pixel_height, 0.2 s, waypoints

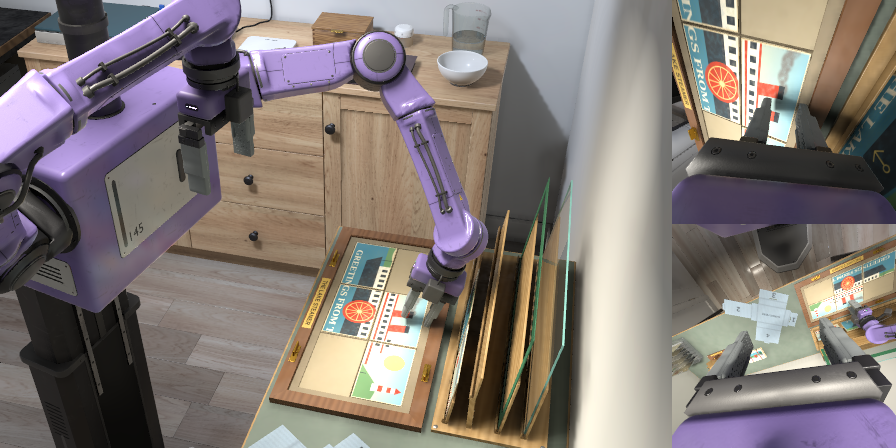R -155 564 902, 0 100 0, 45 0 89, 94. L 146 1046 1132, -30 95 7, 92 31 -24, 36. Base. Camera 1068, -1 59 81, 100 1 0

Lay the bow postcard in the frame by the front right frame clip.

R221163504 L420298059500501496500 B500500500
